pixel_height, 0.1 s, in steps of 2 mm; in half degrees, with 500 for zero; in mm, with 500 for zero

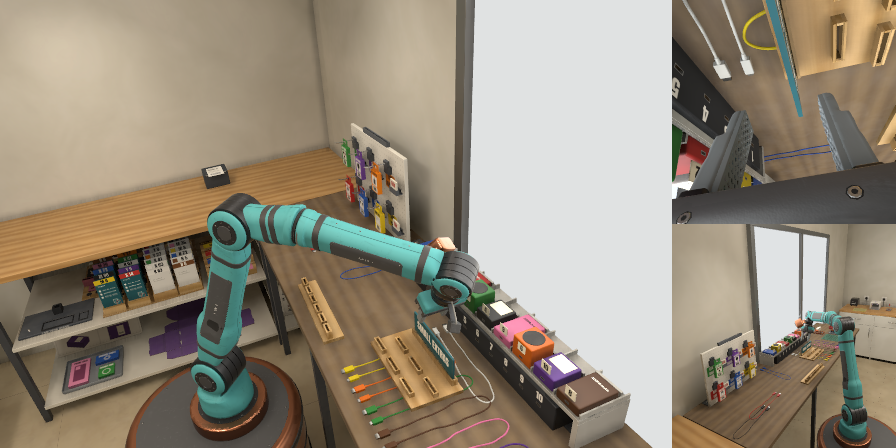R 157 823 976, -16 86 48, -95 1 -33, 51. Camera 1759, -5 48 88, 99 11 0

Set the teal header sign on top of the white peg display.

R436328460499500500500
